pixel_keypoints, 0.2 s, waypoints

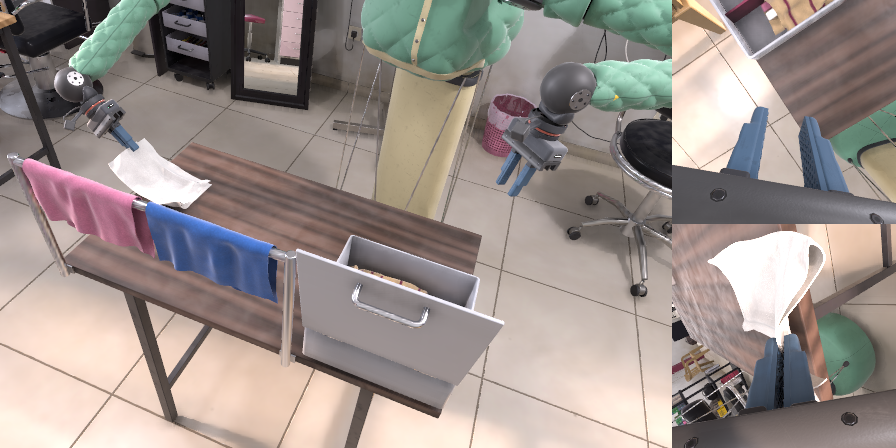R -552 -208 1321, 62 74 27, -67 31 68, 3. L 344 -79 969, -27 75 61, -40 -66 63, 28. Camera 1653, 10 -72 -69

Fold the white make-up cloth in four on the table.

R261321486297374491291379495 L702363500
